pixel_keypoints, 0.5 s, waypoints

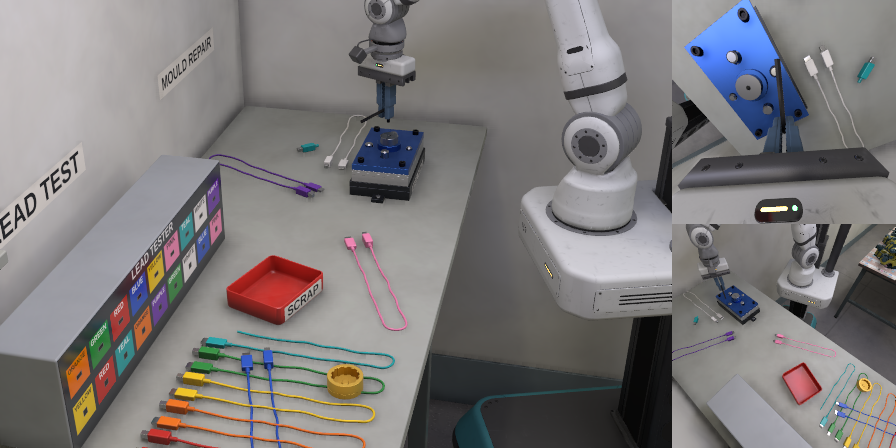R 103 -230 1983, 2 88 48, -79 -29 55, 5. Camera 881, -1 -87 -49

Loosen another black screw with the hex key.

R535249503538334504531330502
